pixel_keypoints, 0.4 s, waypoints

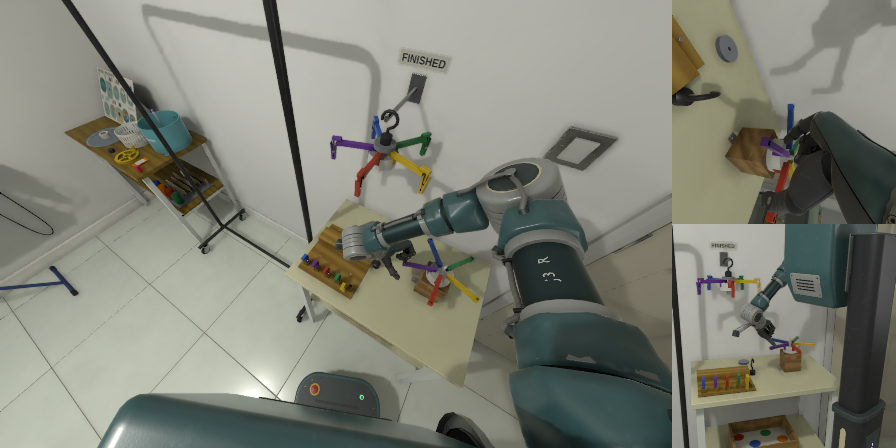R 204 125 686, 53 75 40, 58 -66 48, 46, tips 15 5 124, 15 89 126, 7 44 74, -10 40 66, -21 39 59. Base. Camera 787, 0 -60 -80

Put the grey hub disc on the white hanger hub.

R532502550552541572553520571t500500500i500500500m500500500r500500500l501500499 B500500500
